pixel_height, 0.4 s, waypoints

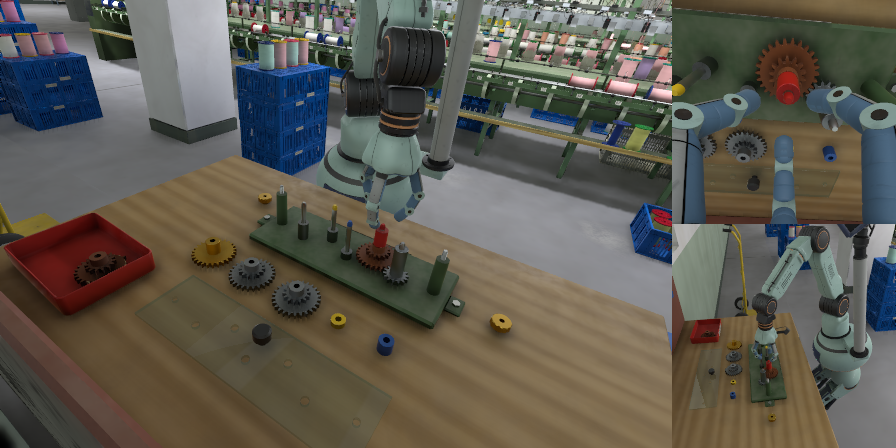R 107 322 529, -1 100 0, 53 0 -85, 45, tips 0 -30 146, 26 15 146, -27 15 146. Base. Camera 446, 4 55 83, 100 -8 0

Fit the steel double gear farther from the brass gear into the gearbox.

R345226121500449500501t500500500i501501500m501500500
